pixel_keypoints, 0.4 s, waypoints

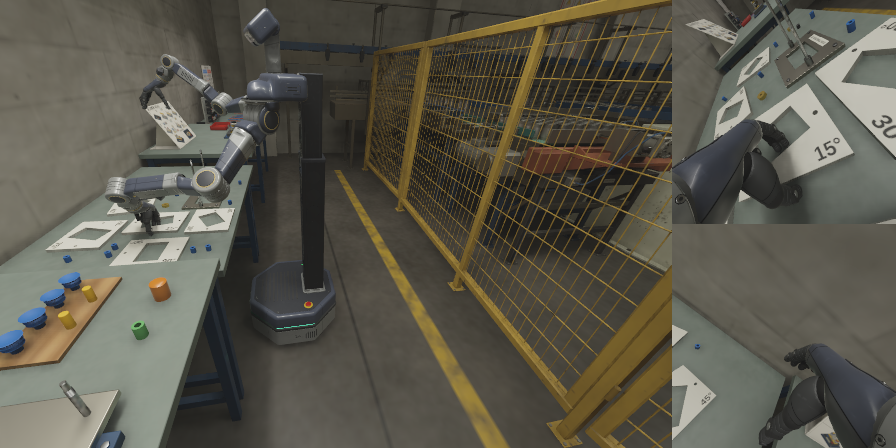R -957 -623 1428, -5 86 50, -98 6 -20, 96, tips 15 -12 123, 21 106 124, 4 106 125, -13 107 122, -28 104 102. L -729 15 1071, -4 87 49, 28 48 -83, 58, tips 15 -10 124, 24 -83 125, 6 -83 125, -10 -40 66, -21 -39 60. Base. Camera 1380, 4 -87 -49

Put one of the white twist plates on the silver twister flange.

R315289508334327506310326508t500500500i500500500r500500500 L311468511316518502323501512t500500500i498495500m500489502l501500500 B500500500
